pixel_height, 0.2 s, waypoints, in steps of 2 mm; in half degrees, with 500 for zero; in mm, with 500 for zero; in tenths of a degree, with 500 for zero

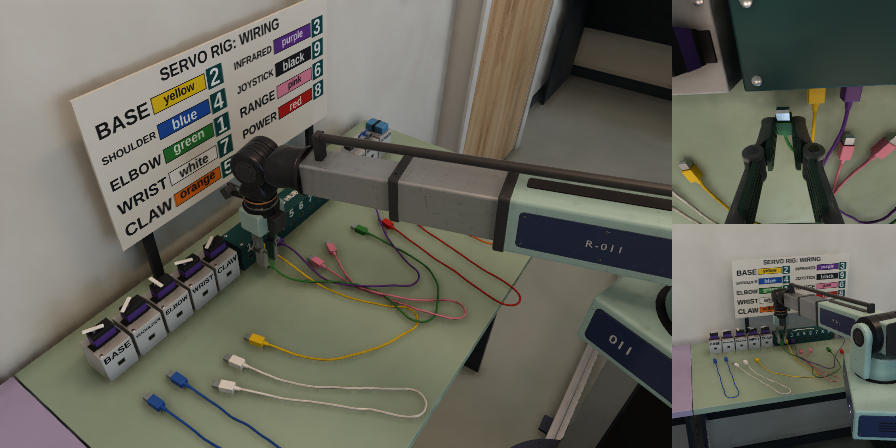R -135 753 777, 0 100 0, 59 0 80, 15. Base. Camera 1608, 0 65 76, 100 -1 0

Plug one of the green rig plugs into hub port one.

R265259419500499500485 B500500500
